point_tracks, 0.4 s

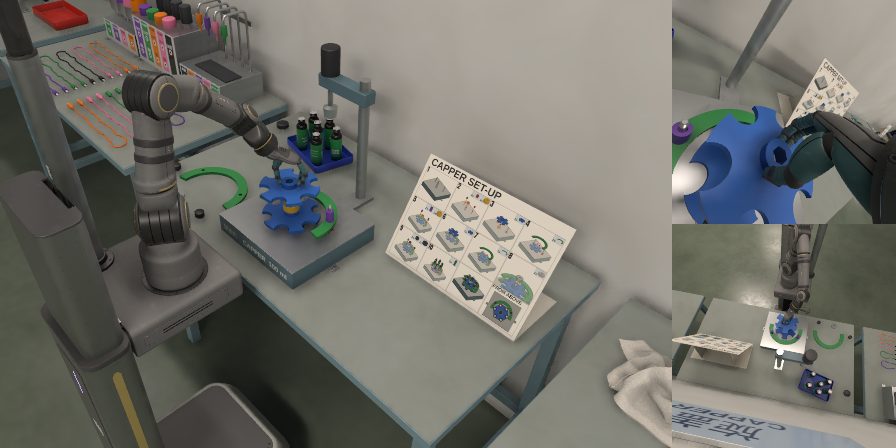R -124 -115 1537, -1 77 63, 100 2 -1, 36, tips 13 15 104, 20 63 105, 5 64 105. Base. Camera 1082, 1 -77 -63
0: (286.5, 140.7, 1.461)
1: (277.9, 179.5, 1.537)
2: (298.9, 179.9, 1.537)
3: (0.013, 0.015, 0.104)
4: (0.020, 0.063, 0.105)
5: (0.005, 0.064, 0.105)
base: (0.000, 0.000, 0.000)

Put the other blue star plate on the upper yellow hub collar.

0: (288.0, 150.9, 1.480)
1: (281.9, 188.5, 1.557)
2: (297.0, 188.8, 1.558)
3: (0.015, 0.044, 0.095)
4: (0.018, 0.047, 0.101)
5: (0.005, 0.050, 0.101)
